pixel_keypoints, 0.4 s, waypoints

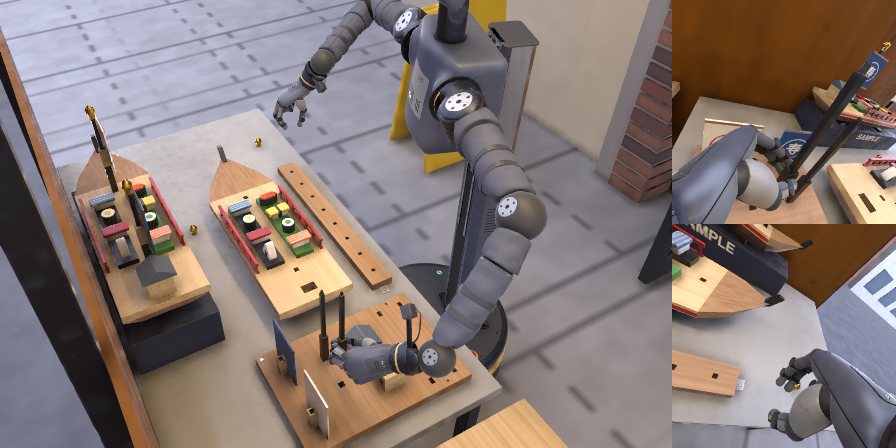R -138 -315 1980, 1 74 67, -99 11 -10, 30, tips 15 24 124, 24 69 125, 6 70 125, -10 40 66, -21 39 60. L 14 252 1329, -43 -12 90, 86 -35 36, 11, tips 15 -33 124, 23 -58 125, 6 -58 126, -10 -41 60, -21 -40 54. Base. Camera 1205, -1 -74 -67

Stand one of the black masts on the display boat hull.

R453299500465348500446350500t500500500i500500500m500500500r499500500l500500501 L533635535512611531504616534t503478492i498509497m499511495r500499497l500500498 B500500500
